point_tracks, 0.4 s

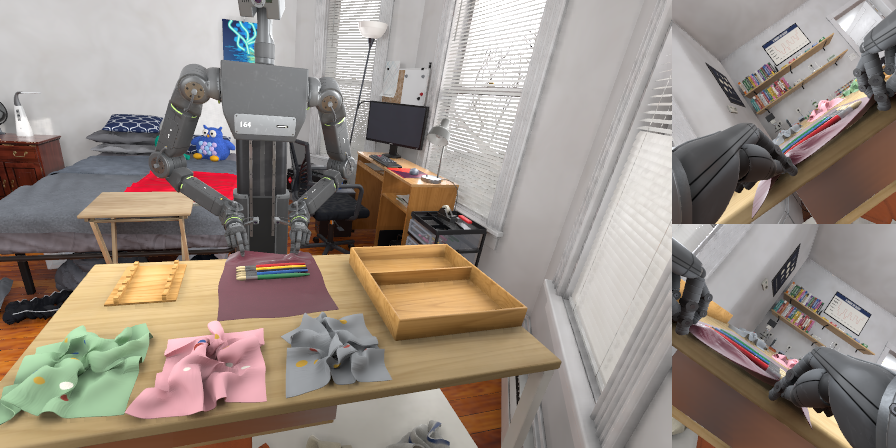R -281 94 1036, 27 93 -24, 25 -31 -92, 0, tips 10 48 101, 20 36 103, 5 64 104, -8 36 47, -18 35 43. L -136 92 1077, -7 94 -33, -24 31 92, 0, tips 9 -50 101, 18 -39 104, 5 -63 104, -9 -36 47, -18 -35 43. Base. Camera 499, 8 -93 -37
0: (236.3, 217.3, 1.064)
1: (243.9, 254.1, 1.045)
2: (243.9, 252.7, 1.026)
3: (0.010, 0.048, 0.101)
4: (0.020, 0.036, 0.103)
5: (0.005, 0.064, 0.104)
6: (-0.008, 0.036, 0.047)
7: (-0.018, 0.035, 0.043)
10: (296.8, 216.6, 1.117)
11: (292.4, 252.3, 1.086)
12: (293.2, 250.9, 1.067)
13: (0.009, -0.050, 0.101)
14: (0.018, -0.039, 0.104)
15: (0.005, -0.063, 0.104)
16: (-0.009, -0.036, 0.047)
17: (-0.018, -0.035, 0.043)
base: (0.000, 0.000, 0.000)

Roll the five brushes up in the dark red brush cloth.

0: (236.3, 215.0, 1.057)
1: (243.9, 252.2, 1.040)
2: (243.9, 250.8, 1.022)
3: (0.014, 0.057, 0.097)
4: (0.017, 0.030, 0.101)
7: (-0.018, 0.034, 0.044)
10: (297.2, 214.3, 1.110)
11: (292.6, 250.2, 1.081)
12: (293.4, 248.9, 1.063)
13: (0.015, -0.059, 0.097)
14: (0.016, -0.030, 0.101)
16: (-0.009, -0.036, 0.046)
17: (-0.018, -0.034, 0.043)
